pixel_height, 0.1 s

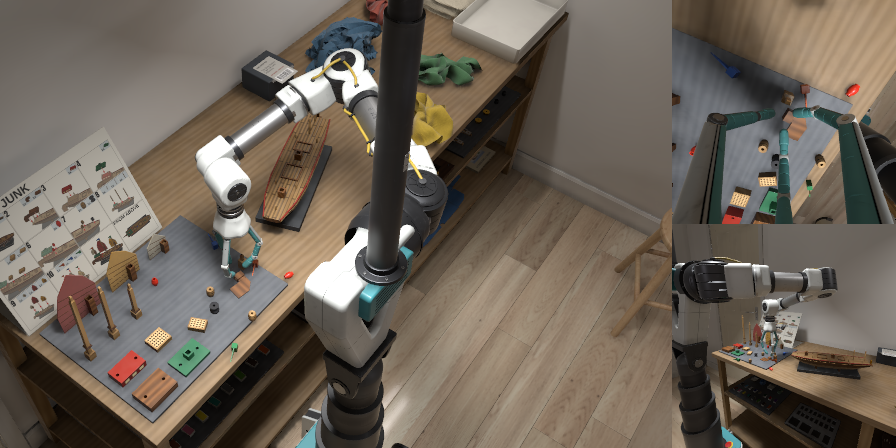R -175 1472 1124, 0 100 0, 72 0 -70, 32, tips 0 -22 200, 19 11 200, -19 11 200. Base. Camera 1524, 3 76 65, 100 -5 0

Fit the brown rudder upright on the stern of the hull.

R235269037500500500499t500500500i500501500m500501500 B500500500
